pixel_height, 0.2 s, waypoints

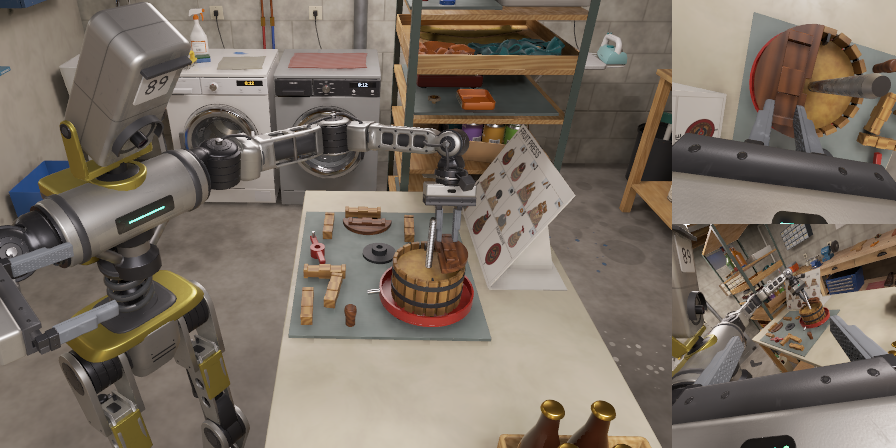R -321 423 546, 69 7 72, 68 25 -69, 110. L 249 673 1029, -2 94 -33, -100 -1 2, 25. Base. Camera 836, 0 53 85, 100 0 0

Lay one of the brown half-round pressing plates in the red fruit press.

R083280413 L442237160501501507475 B500500500
